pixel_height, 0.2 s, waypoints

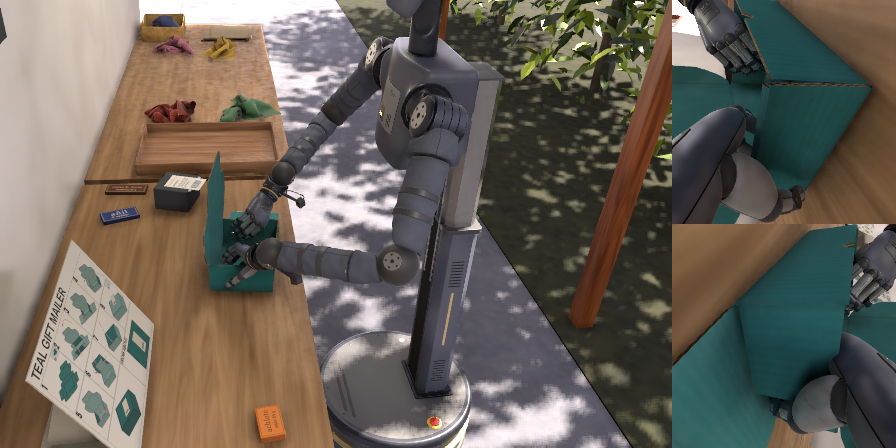R -228 1043 1583, -69 72 -7, 10 -1 -100, 0, tips 14 38 124, 21 51 124, 4 52 124, -13 51 121, -27 51 109. L -224 1017 1338, -66 76 0, -1 0 -100, 47, tips 15 -24 125, 21 -66 125, 4 -106 126, -13 -70 122, -28 -72 109. Base. Camera 1062, 3 53 85, 100 -5 0

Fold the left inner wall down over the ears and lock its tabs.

R241238003501500501500t503514496i500497499m500499500r501498499l500499500 L229280032500500502494t500497500i500500500m500509500r500503500l500503500 B500500500
